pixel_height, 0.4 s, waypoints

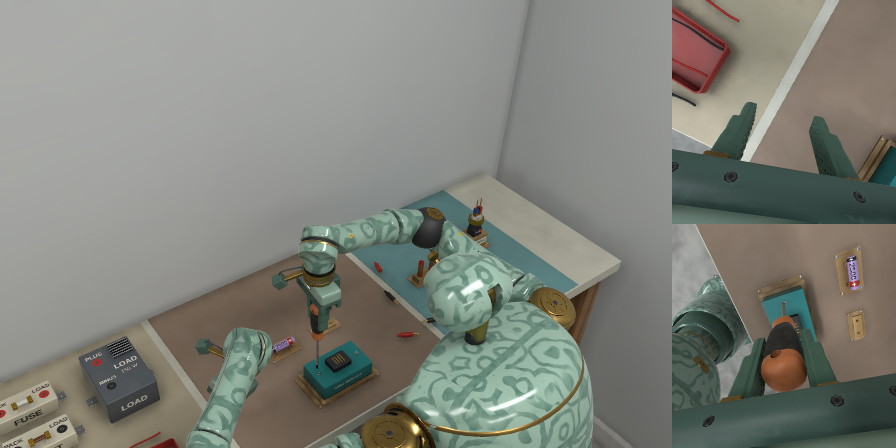R -12 1140 1133, 0 100 0, -51 -1 86, 33. L -199 1238 996, -27 94 21, 60 0 80, 55. Base. Camera 1373, 1 61 79, 100 -2 0

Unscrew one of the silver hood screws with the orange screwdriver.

R319322221500500500467 L226396135 B500500500
